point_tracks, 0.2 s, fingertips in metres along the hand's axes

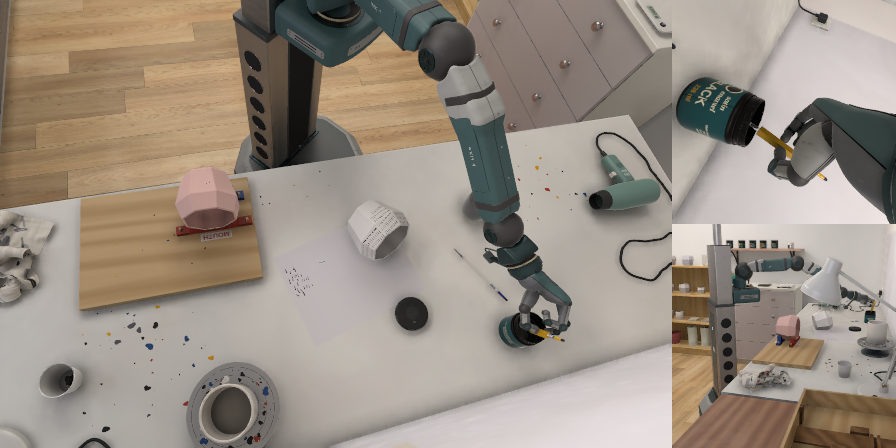R 421 230 798, -14 99 0, 99 14 -6, 3, tips 18 31 106, 19 55 108, 6 42 69. Base. Camera 891, 12 -39 -91
0: (550.2, 277.4, 0.798)
1: (536.4, 335.0, 0.798)
2: (548.0, 336.8, 0.797)
3 thumb: (0.018, 0.031, 0.106)
4 index: (0.019, 0.055, 0.108)
5 middle: (0.006, 0.042, 0.069)
base: (0.000, 0.000, 0.000)

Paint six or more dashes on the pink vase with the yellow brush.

0: (555.5, 276.8, 0.778)
1: (541.7, 336.0, 0.778)
2: (552.7, 337.6, 0.777)
3 thumb: (0.018, 0.032, 0.106)
4 index: (0.019, 0.053, 0.106)
